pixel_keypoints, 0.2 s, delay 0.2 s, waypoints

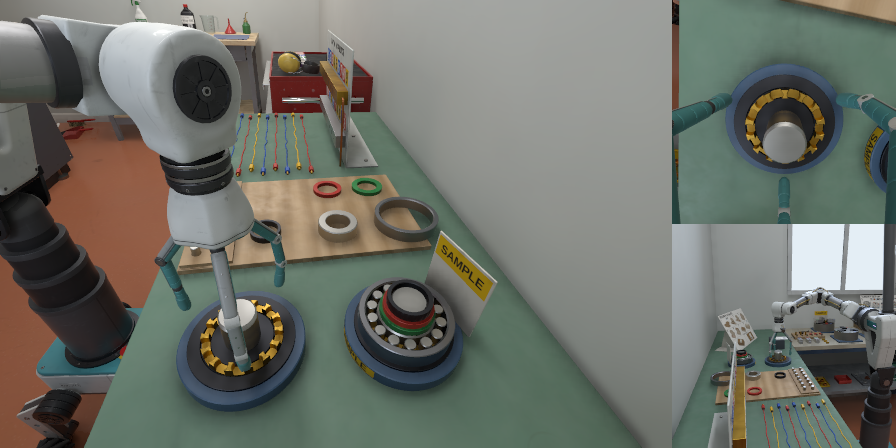R -135 120 419, -3 80 60, 99 12 -11, 137, tips 0 -74 200, 65 37 200, -65 38 199. Base. Camera 1270, 3 -80 -60

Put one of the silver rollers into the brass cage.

R380508462341601469457629469t500500500i500500500m500500500
